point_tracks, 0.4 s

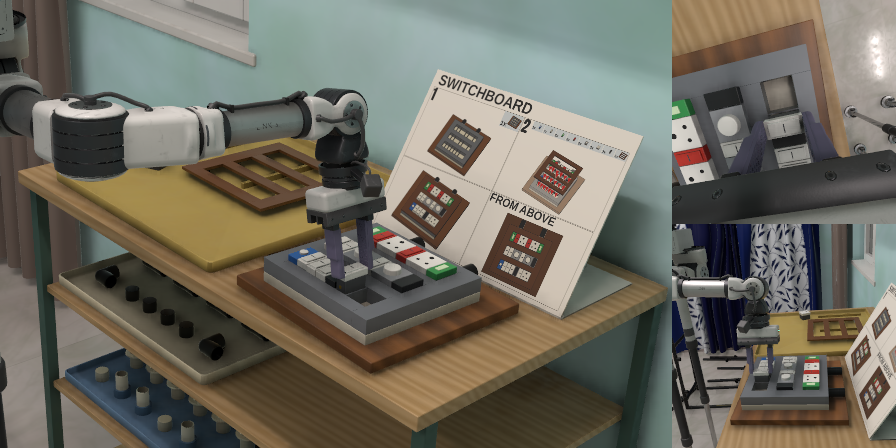R 23 59 1619, 9 96 25, -77 23 -59, 43. Base. Camera 818, 5 -91 -41
0: (343.7, 183.4, 1.588)
1: (367.5, 258.7, 1.637)
2: (334.2, 269.6, 1.600)
base: (0.000, 0.000, 0.000)

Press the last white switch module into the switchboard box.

0: (342.9, 202.9, 1.602)
1: (364.0, 277.8, 1.648)
2: (336.0, 287.4, 1.616)
